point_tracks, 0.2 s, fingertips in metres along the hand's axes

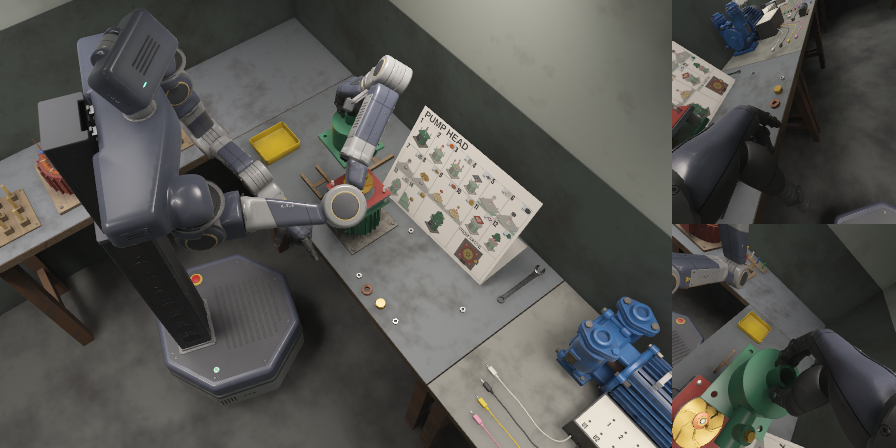R 40 -272 1456, 3 52 85, -67 -62 41, 25, tips 16 26 124, 24 66 125, 7 66 126, -10 43 56, -22 42 51. L -108 73 1571, -1 72 70, -91 -29 30, 72, tips 15 13 123, 15 -105 124, 6 -43 75, -10 -40 66, -21 -39 60. Base. Camera 1466, -3 -52 -86
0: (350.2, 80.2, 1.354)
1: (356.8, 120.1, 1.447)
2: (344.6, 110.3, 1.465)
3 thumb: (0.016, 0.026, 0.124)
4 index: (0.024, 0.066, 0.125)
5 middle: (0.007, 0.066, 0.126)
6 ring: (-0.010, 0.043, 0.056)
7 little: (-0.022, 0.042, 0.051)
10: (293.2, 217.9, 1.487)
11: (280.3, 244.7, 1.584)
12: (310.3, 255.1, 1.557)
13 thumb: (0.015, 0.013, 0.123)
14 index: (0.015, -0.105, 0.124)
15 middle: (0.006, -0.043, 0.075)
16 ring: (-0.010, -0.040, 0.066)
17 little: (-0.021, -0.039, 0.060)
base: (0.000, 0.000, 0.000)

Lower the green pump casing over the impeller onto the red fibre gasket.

0: (349.9, 79.3, 1.351)
1: (354.6, 117.7, 1.447)
2: (346.3, 111.1, 1.459)
3 thumb: (0.019, 0.060, 0.110)
4 index: (0.022, 0.051, 0.119)
5 middle: (0.006, 0.049, 0.118)
6 ring: (-0.011, 0.044, 0.055)
10: (293.0, 217.9, 1.487)
11: (280.1, 244.6, 1.584)
12: (310.2, 255.1, 1.557)
14 index: (0.016, -0.106, 0.124)
16 ring: (-0.010, -0.040, 0.067)
